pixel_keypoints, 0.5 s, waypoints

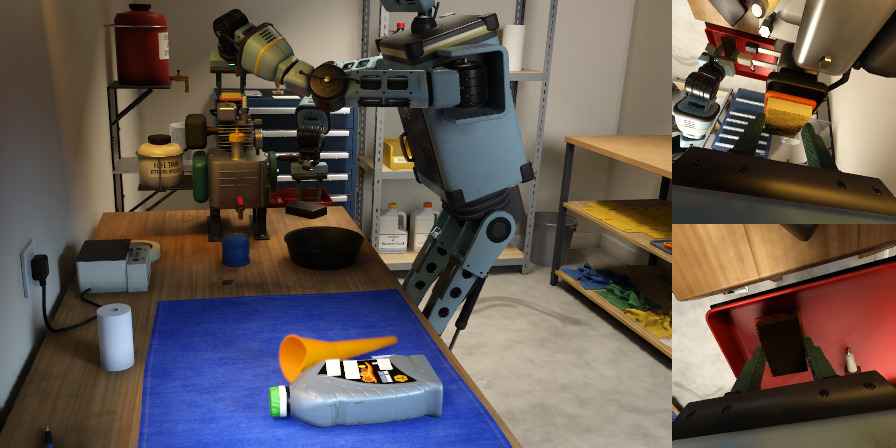R -86 -76 2261, -1 96 29, -98 4 -17, 51. L -293 -376 1950, -12 62 78, -98 3 -17, 51. Base. Camera 1353, 2 -96 -29

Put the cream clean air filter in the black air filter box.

R472409500482463500463464500 L394253500382304501405304500 B500500500
